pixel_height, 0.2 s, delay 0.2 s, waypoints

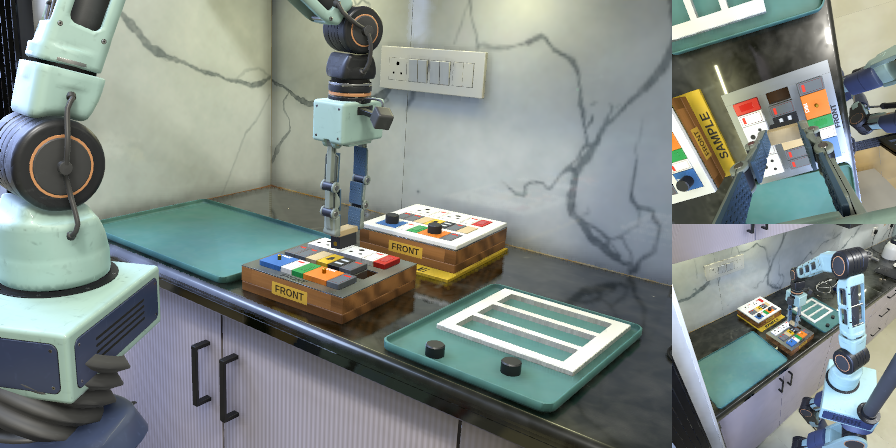R 22 300 1062, -1 100 1, -66 0 -75, 43. Base. Camera 421, 1 28 96, 100 -3 0

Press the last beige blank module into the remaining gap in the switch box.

R368224121499494499490 B500500500
